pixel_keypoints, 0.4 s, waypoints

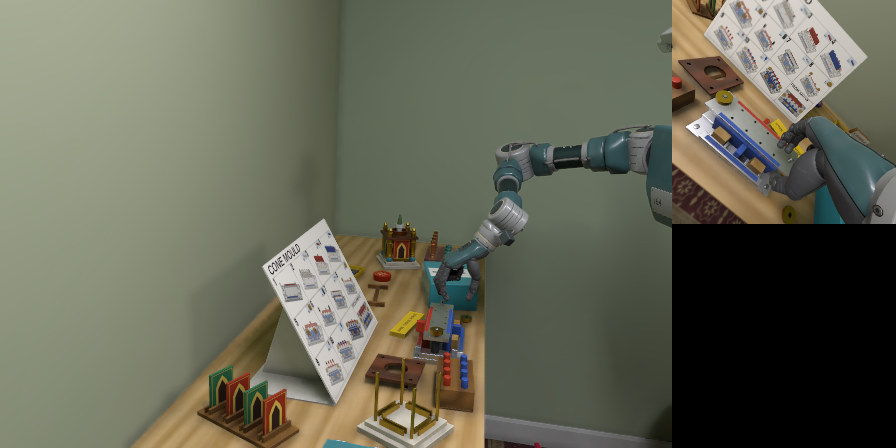R 292 171 1475, -3 97 24, -100 -5 6, 39, tips 15 20 124, 24 73 125, 7 73 125, -10 41 66, -21 39 60. Base. Camera 617, 3 -97 -24

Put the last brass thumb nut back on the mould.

R632525556637591562620594547t500500500i499500500m500500500r500500500l501501500
